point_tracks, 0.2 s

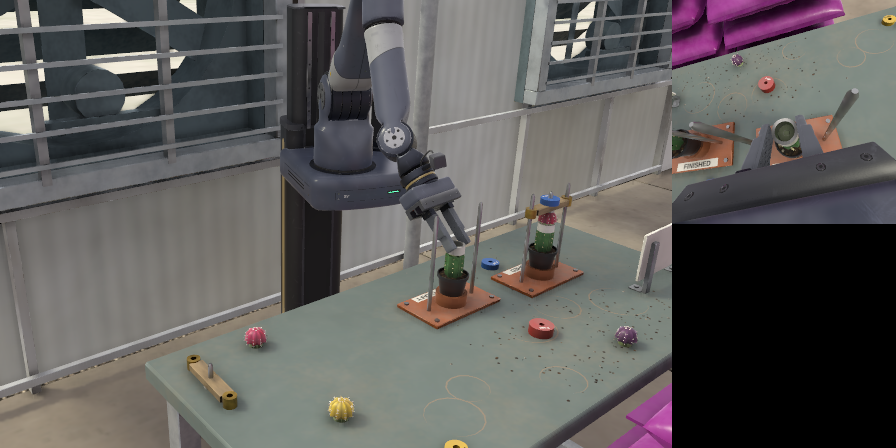R 223 34 1304, 47 86 -20, -72 24 -66, 33. Camera 646, 3 -93 -38
0: (423.0, 186.3, 1.328)
1: (463.8, 237.5, 1.322)
2: (446.5, 244.9, 1.287)

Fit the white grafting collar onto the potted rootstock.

0: (422.6, 187.7, 1.330)
1: (463.0, 239.0, 1.323)
2: (446.4, 246.1, 1.289)
